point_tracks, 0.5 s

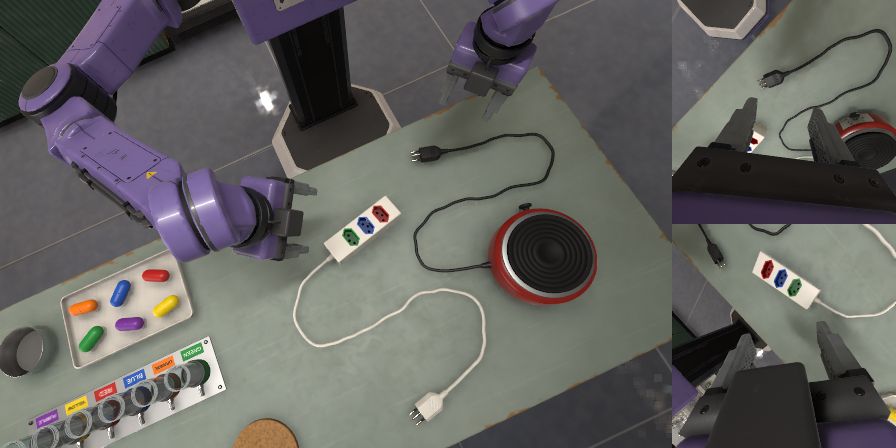R -51 -6 546, 40 1 92, -15 99 5, 76. L 211 -195 588, 4 28 96, 89 42 -16, 62. Camera 1519, -10 -27 -96
0: (251.4, 216.6, 0.436)
1: (305.0, 186.6, 0.544)
2: (295.8, 250.5, 0.549)
10: (495.6, 45.2, 0.472)
11: (491.6, 110.5, 0.581)
12: (442.9, 91.6, 0.594)

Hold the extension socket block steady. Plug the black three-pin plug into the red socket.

0: (288.0, 253.4, 0.548)
1: (321.7, 212.7, 0.651)
2: (351.3, 258.1, 0.631)
10: (470.2, 95.7, 0.581)
11: (456.1, 153.3, 0.686)
12: (437.9, 117.0, 0.707)
